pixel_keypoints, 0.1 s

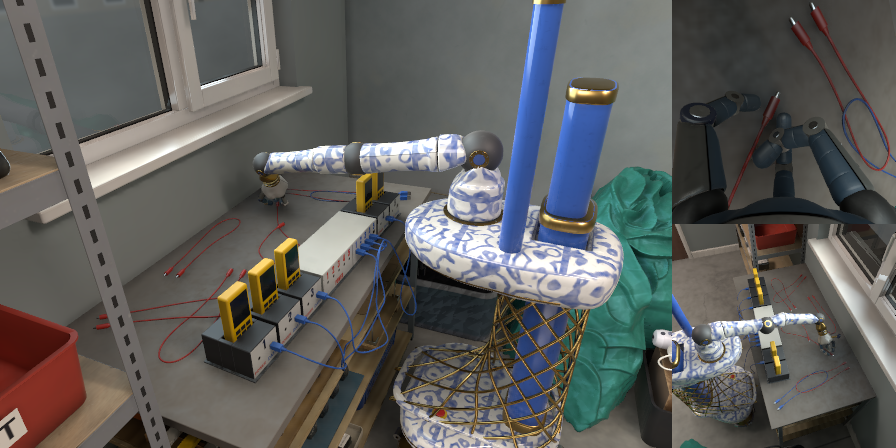R -201 -85 1720, 10 42 90, 98 -21 -1, 26, tips 0 -37 141, -18 -11 96, -4 2 144. Base. Camera 1501, -4 -88 -47

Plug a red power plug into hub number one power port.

R437442501440467501449464501t500500500i500500500m501500500 B500500500
